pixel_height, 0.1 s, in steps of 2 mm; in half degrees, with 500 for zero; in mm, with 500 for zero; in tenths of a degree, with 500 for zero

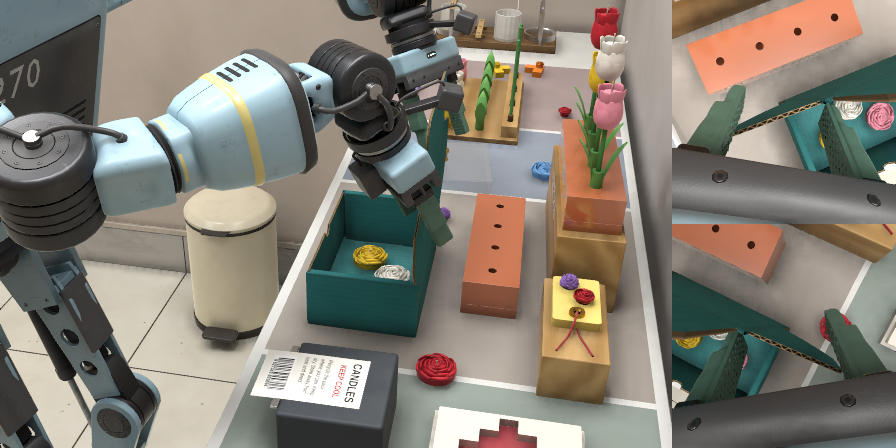R 101 516 881, 41 89 20, 42 0 -91, 66. L 147 518 1113, 33 88 -34, -72 0 -69, 62. Base. Camera 1547, 0 51 86, 100 0 0

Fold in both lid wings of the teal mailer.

R421222512500516499500 L439132514499482501500
